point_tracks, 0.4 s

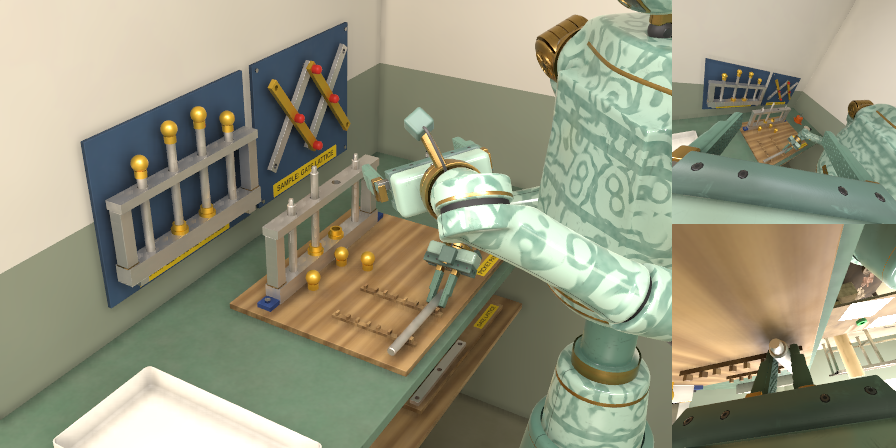R 220 165 1787, -37 91 -17, 85 26 -46, 18. L 98 -79 1026, -20 -31 93, 95 -29 11, 110. Base. Camera 1057, 0 -87 -49
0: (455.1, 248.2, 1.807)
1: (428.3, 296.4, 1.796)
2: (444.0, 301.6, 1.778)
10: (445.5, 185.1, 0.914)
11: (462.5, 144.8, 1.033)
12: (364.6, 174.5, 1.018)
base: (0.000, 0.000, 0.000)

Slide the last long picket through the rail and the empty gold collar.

0: (446.8, 219.9, 1.783)
1: (424.1, 270.5, 1.777)
2: (432.7, 273.5, 1.770)
10: (444.9, 185.0, 0.915)
11: (461.9, 144.8, 1.033)
12: (364.1, 174.4, 1.019)
base: (0.000, 0.000, 0.001)
